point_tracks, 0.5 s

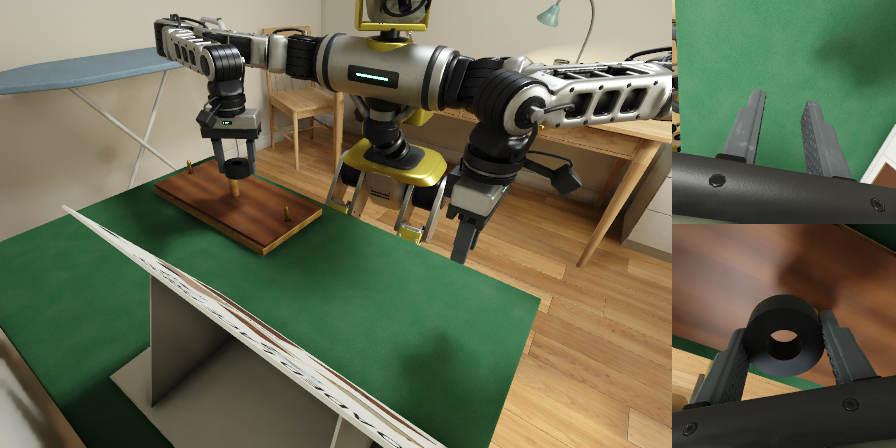R -213 -123 771, -2 81 58, -100 -2 -2, 54. L 187 34 518, -3 81 59, -59 46 -66, 30. Base. Camera 474, 3 -81 -59
0: (228.1, 110.7, 0.701)
1: (253.6, 166.3, 0.772)
2: (219.3, 165.6, 0.770)
10: (486.7, 172.8, 0.447)
11: (457.3, 255.2, 0.501)
12: (469.4, 237.8, 0.534)
base: (0.000, 0.000, 0.000)

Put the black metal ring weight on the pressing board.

0: (219.0, 106.0, 0.722)
1: (242.3, 160.4, 0.793)
2: (213.4, 159.7, 0.792)
10: (486.7, 172.8, 0.447)
11: (457.3, 255.2, 0.501)
12: (469.5, 237.8, 0.534)
